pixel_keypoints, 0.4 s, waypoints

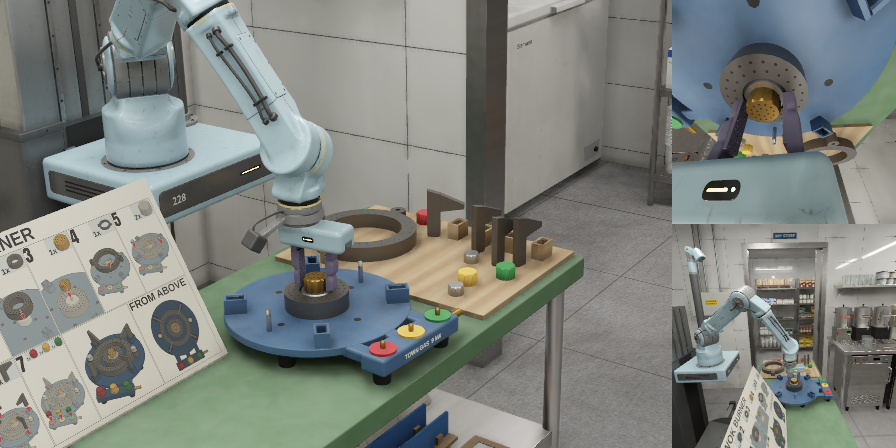R -47 75 1626, 4 93 37, -86 -15 48, 42. Base. Camera 746, -4 -93 -37

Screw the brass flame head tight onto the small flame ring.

R462466491487577504446587477 B500500500
